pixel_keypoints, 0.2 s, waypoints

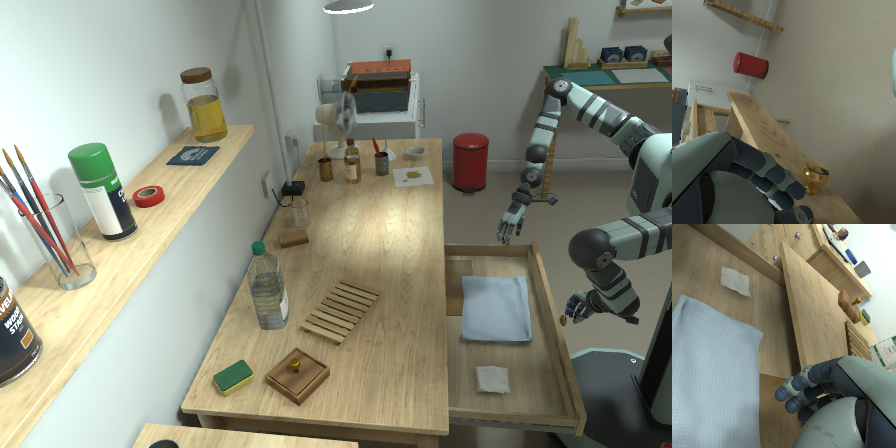R 576 43 1608, 10 83 55, -76 42 -50, 52, tips 12 7 105, 18 72 106, 3 72 105, -11 73 102. L 705 276 1447, -26 78 58, -20 54 -82, 6, tips 13 -30 104, 17 -48 105, 4 -49 105, -11 -49 102. Base. Camera 1858, -10 -83 -54

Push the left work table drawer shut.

R675464515679503515664517514t500500500i500500500m500501500r500500500 L763603509739647511738640506t500497500i500501499m500502499r500501500 B500500500
